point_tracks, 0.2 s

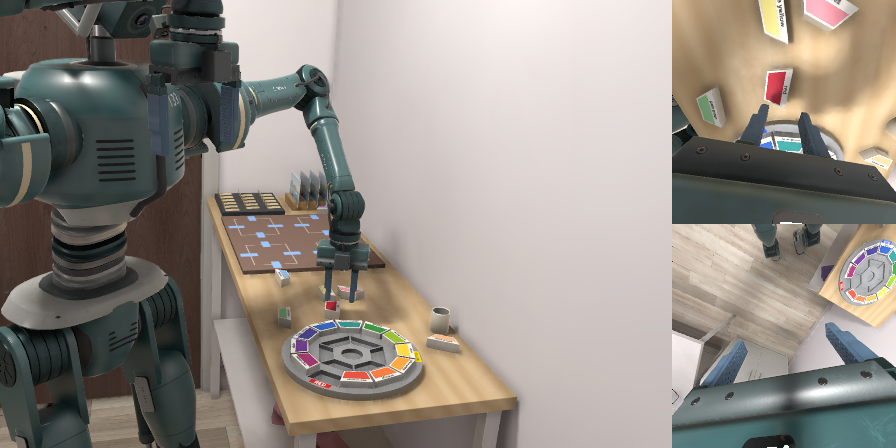R -179 -109 857, -7 95 32, 55 -23 81, 110. L 9 159 1490, -7 95 31, 99 9 -6, 42. Base. Camera 683, 7 -95 -32
0: (195.2, 41.1, 0.819)
1: (156.3, 144.7, 0.804)
2: (229.2, 131.7, 0.909)
10: (343.1, 243.7, 1.453)
11: (353.0, 295.6, 1.488)
12: (325.2, 292.8, 1.492)
base: (0.000, 0.000, 0.000)

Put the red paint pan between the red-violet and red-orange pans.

0: (195.5, 41.1, 0.819)
1: (156.6, 144.7, 0.804)
2: (229.4, 131.8, 0.909)
10: (337.9, 242.2, 1.476)
11: (347.4, 293.4, 1.512)
12: (319.9, 290.9, 1.513)
